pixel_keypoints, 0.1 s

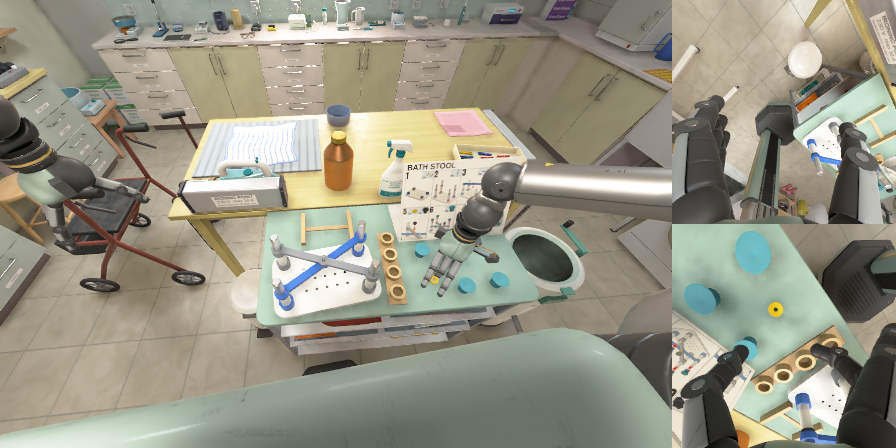R 315 113 693, -1 60 80, -53 68 -51, 71, tips 0 -51 145, 23 103 129, 0 37 139, -23 102 130. L -497 -15 506, 0 60 80, 64 -61 46, 126, tips 0 76 145, 23 -74 147, 0 -74 147, -23 -74 147. Base. Camera 764, 0 -59 -80

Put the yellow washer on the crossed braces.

R622534554609549542602578554t500509495i500499500m500496493r500501499 L218425500 B500500500
